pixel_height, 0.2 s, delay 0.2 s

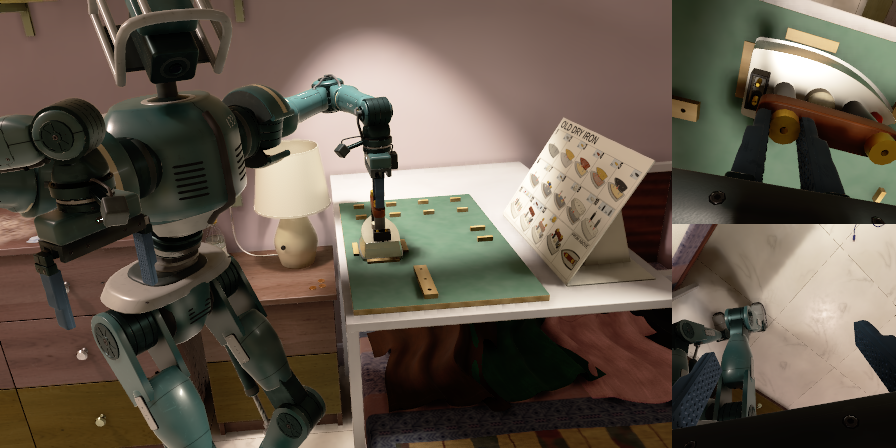R -303 328 616, 0 100 0, -56 0 -83, 110. L 72 455 1248, 0 100 0, -8 0 100, 23. Base. Camera 603, -2 38 93, 100 6 0

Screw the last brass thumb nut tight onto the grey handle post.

R109294275 L378200147500599500492 B500500500
